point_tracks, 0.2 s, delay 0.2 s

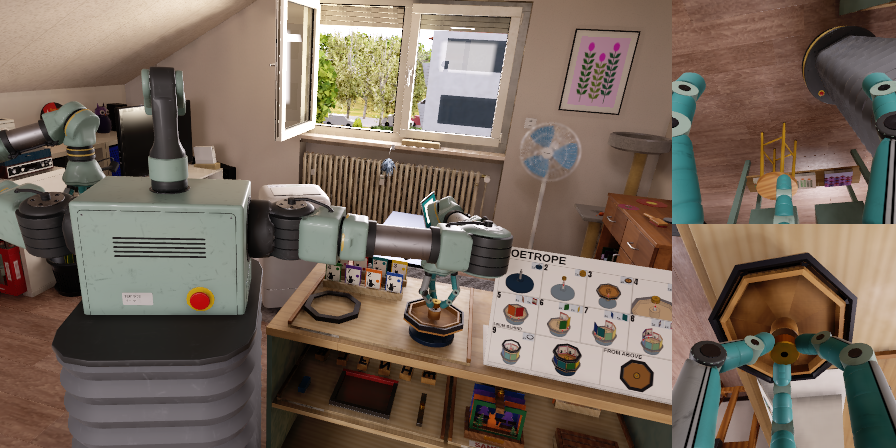R 260 201 1231, -3 94 33, 80 -18 57, 22, tips 0 -18 146, 15 11 146, -18 8 146. L -616 -15 1179, -6 94 34, 99 2 11, 142, tips 0 82 147, 71 -41 147, -71 -41 147. Base. Camera 1588, 6 -94 -34
0: (439.2, 257.7, 1.192)
1: (429.1, 302.1, 1.219)
2: (440.1, 297.8, 1.243)
3: (0.000, -0.018, 0.146)
4: (0.015, 0.011, 0.146)
5: (-0.018, 0.008, 0.146)
10: (82.5, 170.0, 1.138)
11: (122.4, 217.6, 1.188)
12: (54.2, 216.2, 1.170)
13: (0.000, 0.082, 0.147)
14: (0.071, -0.041, 0.147)
15: (-0.071, -0.041, 0.147)
base: (0.000, 0.000, 0.000)

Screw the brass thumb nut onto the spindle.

0: (440.5, 258.1, 1.194)
1: (429.7, 299.5, 1.236)
2: (440.1, 301.6, 1.228)
3: (0.001, -0.008, 0.141)
4: (0.007, -0.002, 0.139)
5: (-0.004, 0.008, 0.141)
10: (82.6, 170.0, 1.138)
11: (122.5, 217.5, 1.187)
12: (54.3, 216.2, 1.170)
